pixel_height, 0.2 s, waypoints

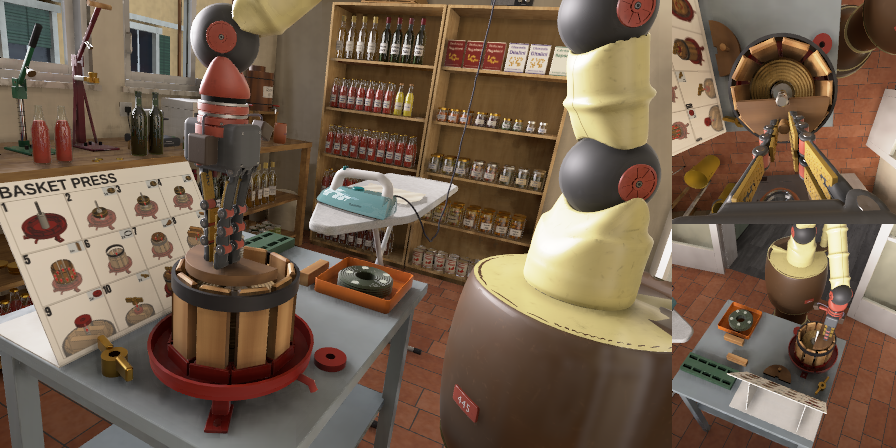R -141 231 588, 0 100 1, 89 0 -46, 16. Base. Camera 460, 3 29 96, 99 -11 0

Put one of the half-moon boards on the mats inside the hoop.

R219252223499499501484 B500500500
